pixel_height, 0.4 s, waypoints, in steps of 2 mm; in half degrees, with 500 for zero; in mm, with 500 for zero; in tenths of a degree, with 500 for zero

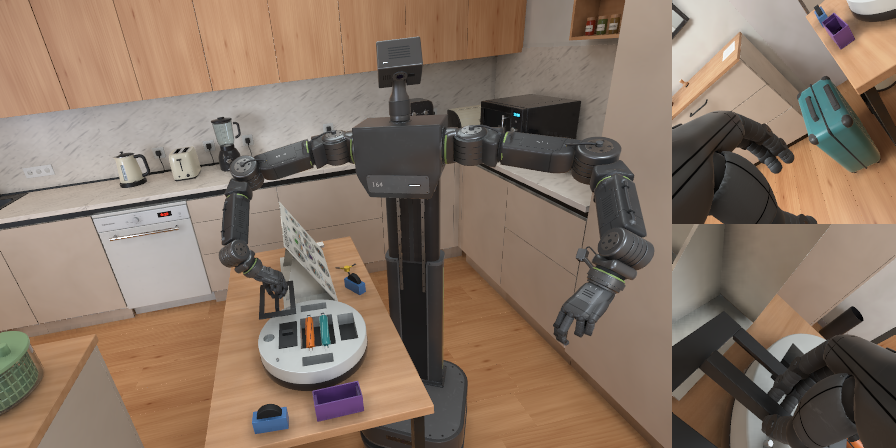R -266 690 1035, -1 100 1, 98 1 17, 8, tips 13 30 104, 20 50 105, 5 50 105, -8 35 48, -18 35 43. L 436 596 649, 0 100 0, 91 0 42, 45, tips 12 -10 105, 20 -68 106, 5 -68 105, -9 -34 55, -18 -33 50. Base. Camera 1661, -4 41 91, 99 11 0

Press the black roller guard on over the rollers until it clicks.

R302308483500505499492t501511497i499494498m500496498r500500500l500499501 L572332533500500500501t500500500i500500500m500500500r500500499l500500500 B500500500
